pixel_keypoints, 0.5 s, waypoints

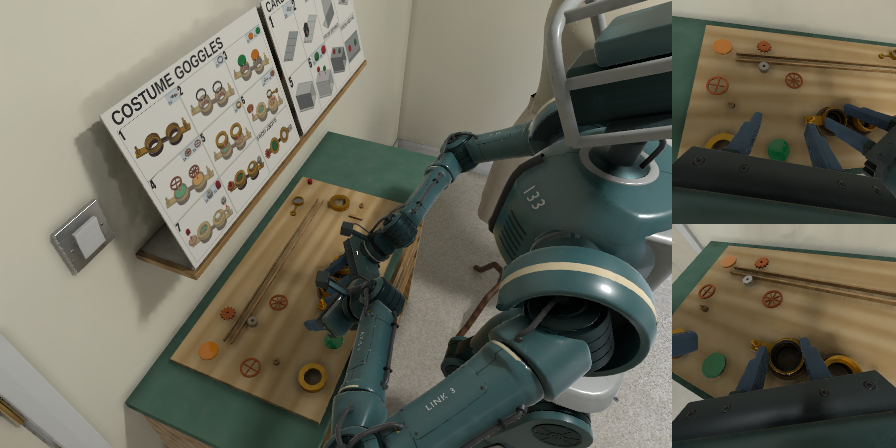R -11 133 1069, -71 57 42, -16 -71 69, 44. L -32 185 949, -53 26 80, 57 -59 57, 60. Base. Camera 911, 0 -70 -71

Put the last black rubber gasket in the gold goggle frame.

R535528485499592481494551492 L516621500 B500500500
